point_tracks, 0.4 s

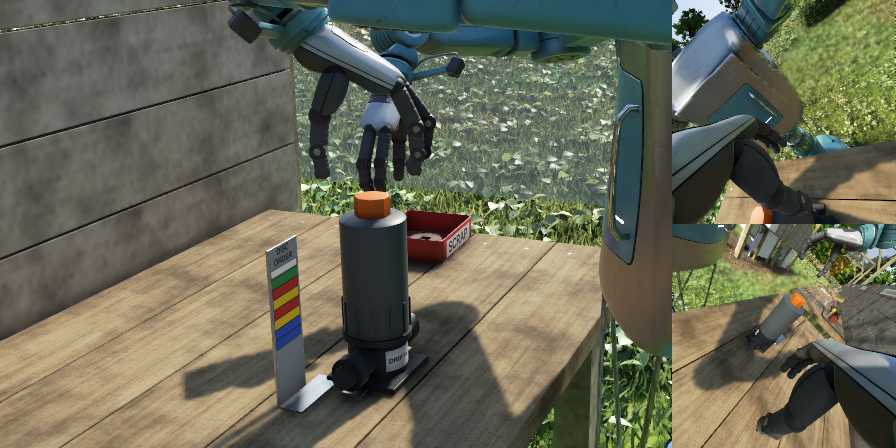R 73 -63 1321, 5 95 30, -41 29 -87, 69, tips 15 4 125, 21 88 125, 4 89 125. L 32 -60 920, 5 96 29, -100 5 0, 74, tips 15 -2 124, 21 -91 125, 4 -92 125. Base. Camera 509, -5 -95 -30
0: (384.1, 93.9, 1.286)
1: (397.8, 170.7, 1.360)
2: (375.0, 186.3, 1.282)
3: (0.015, 0.004, 0.125)
4: (0.021, 0.088, 0.125)
5: (0.004, 0.089, 0.125)
10: (362.1, 39.0, 0.885)
11: (319.5, 164.9, 0.920)
12: (415.2, 159.9, 0.920)
13: (0.015, -0.002, 0.124)
14: (0.021, -0.091, 0.125)
15: (0.004, -0.092, 0.125)
base: (0.000, 0.000, 0.000)

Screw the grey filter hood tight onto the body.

done
